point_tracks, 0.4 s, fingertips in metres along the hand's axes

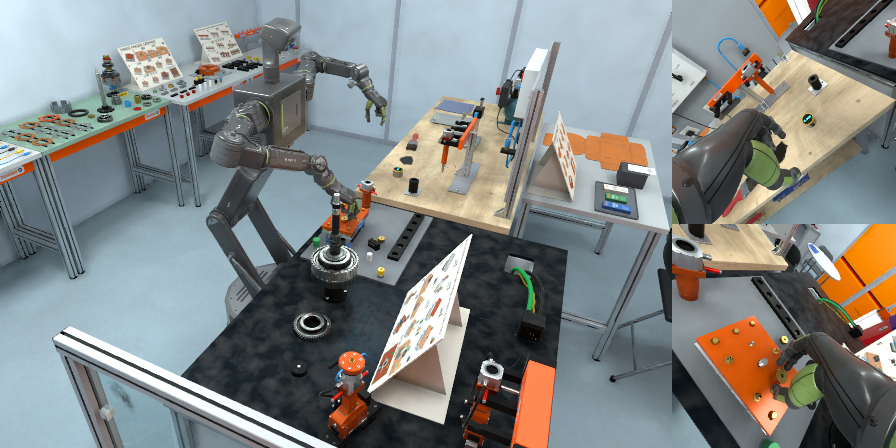R 27 -30 1674, -5 84 54, 100 6 0, 29, tips 15 25 124, 24 69 125, 6 69 125, -10 40 66, -22 39 59. L 177 -463 2160, -3 84 54, -84 -31 44, 34, tips 15 -13 124, 15 -80 125, 6 -43 74, -10 -40 66, -21 -39 60. Base. Camera 1834, 3 -84 -54
0: (344.8, 184.0, 1.610)
1: (335.8, 214.1, 1.674)
2: (349.9, 214.9, 1.674)
3 thumb: (0.015, 0.025, 0.124)
4 index: (0.024, 0.069, 0.125)
5 middle: (0.006, 0.069, 0.125)
6 ring: (-0.010, 0.040, 0.066)
7 little: (-0.022, 0.039, 0.059)
10: (376.4, 93.8, 2.096)
11: (369.2, 118.9, 2.172)
12: (379.6, 121.4, 2.148)
13 thumb: (0.015, -0.013, 0.124)
14 index: (0.015, -0.080, 0.125)
15 middle: (0.006, -0.043, 0.074)
16 ring: (-0.010, -0.040, 0.066)
17 little: (-0.021, -0.039, 0.060)
base: (0.000, 0.000, 0.000)

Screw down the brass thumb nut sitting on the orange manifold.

0: (344.9, 184.2, 1.608)
1: (336.8, 216.0, 1.663)
2: (349.5, 213.3, 1.682)
10: (376.5, 93.8, 2.096)
11: (369.3, 118.9, 2.173)
12: (379.8, 121.5, 2.149)
13 thumb: (0.016, -0.013, 0.124)
14 index: (0.016, -0.080, 0.125)
15 middle: (0.006, -0.044, 0.075)
17 little: (-0.021, -0.039, 0.059)
base: (0.000, 0.000, -0.001)
